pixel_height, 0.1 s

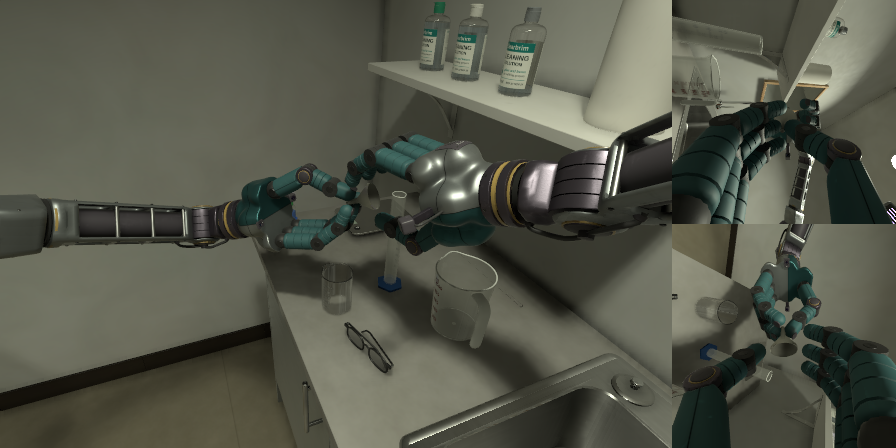R 83 316 626, -56 39 73, -32 -91 25, 63, tips 0 -47 232, 37 45 234, 0 45 234, -37 45 234. L 23 346 663, 91 -33 -26, -28 -94 21, 4, tips 0 15 231, 37 -8 233, 0 -17 235, -37 -8 233. Camera 627, 1 51 86, 100 -2 0

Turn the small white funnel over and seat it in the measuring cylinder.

R377196309500500499491t500504500i500496500m500496500r500496500 L344201281500500500496t500496498i500500500m500507498r500500500
